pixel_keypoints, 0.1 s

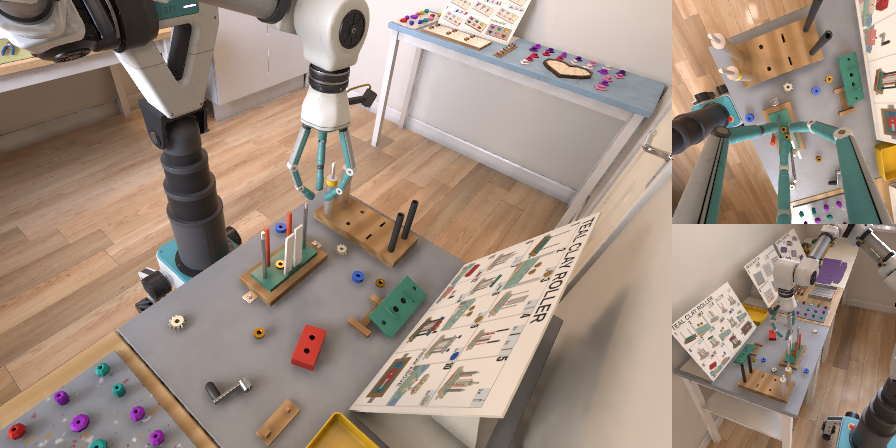R -31 -61 711, -10 72 68, 2 69 -72, 19, tips 0 -16 199, 14 8 199, -14 8 200. Base. Camera 637, 10 -72 -69

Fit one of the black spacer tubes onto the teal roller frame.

R526372520517446515517463521t500500500i500500500m500500500 B500500500
